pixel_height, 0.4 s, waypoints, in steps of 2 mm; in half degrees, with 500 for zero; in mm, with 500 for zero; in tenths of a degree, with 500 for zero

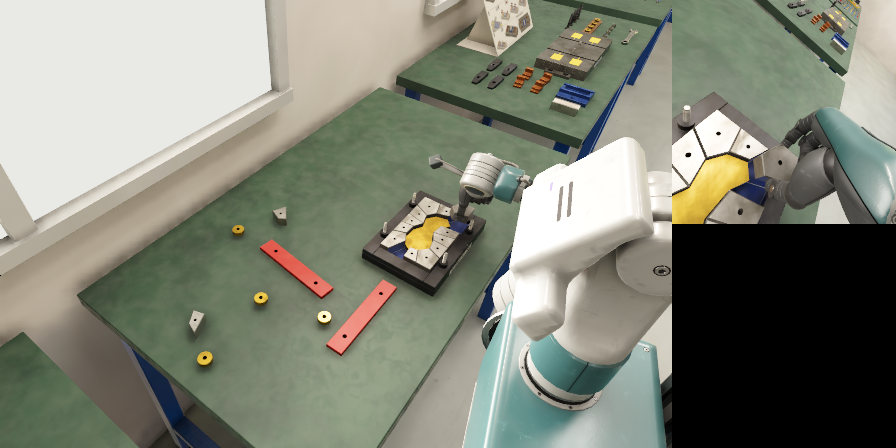R 333 772 871, -6 100 6, 48 -2 88, 25, tips 15 19 124, 16 74 125, 7 45 63, -10 43 56, -22 42 51. Base. Camera 1696, 2 69 72, 100 -2 0

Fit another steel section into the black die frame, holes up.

R461213452500500500485t503524494i502477494m500500500r500500500l501499500 B500500500
